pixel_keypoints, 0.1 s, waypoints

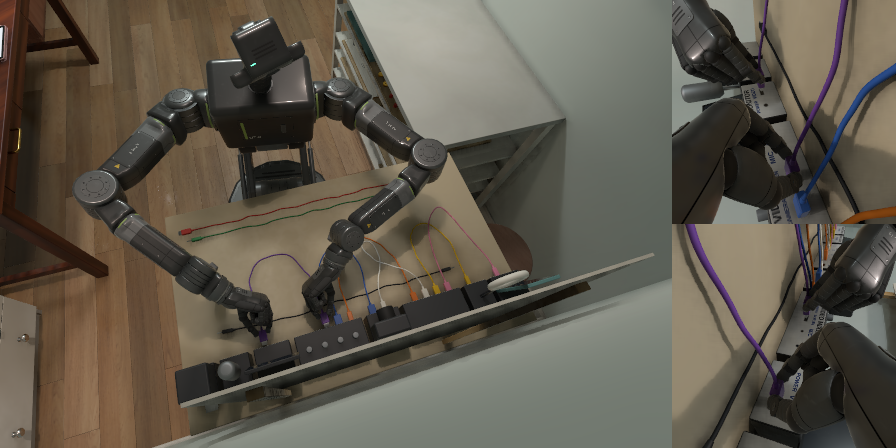R -192 274 922, 20 94 26, 95 -25 17, 6, tips 15 32 124, 15 62 125, 6 45 63, -10 43 56, -22 42 50. L -36 236 950, 21 95 25, 95 -26 18, 7, tips 15 -31 125, 15 -61 126, 7 -45 63, -10 -43 56, -22 -42 51. Base. Camera 997, 6 -43 -90

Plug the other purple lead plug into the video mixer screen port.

R414600496423664498430660496t501512496i502488496m500500501r500499501l500500500 L478574496491634496484636498t502488496i502513496r500500500l500500500 B500500500
